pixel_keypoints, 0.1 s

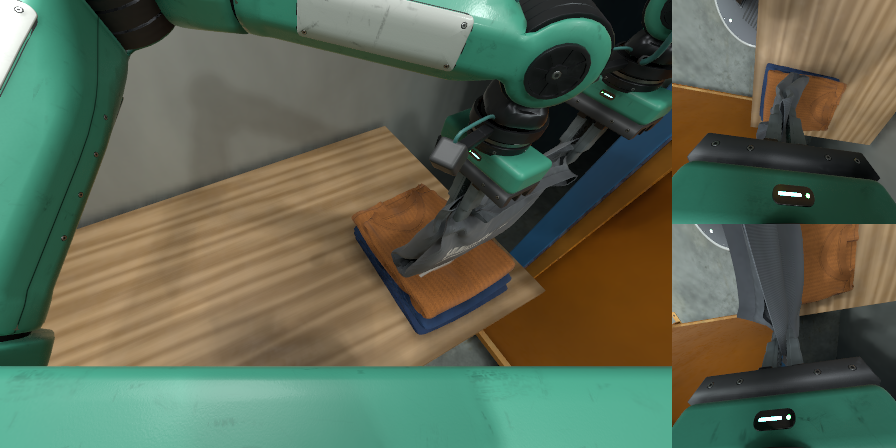R 367 -113 470, 0 57 82, -47 -72 50, 8. L 170 -22 409, 0 58 81, -47 -72 51, 7. Base. Head 0 54. Camera 1510, 0 -58 -81

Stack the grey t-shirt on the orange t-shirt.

R788283499733399502721386497 L658370499613463502628486497 B500500500
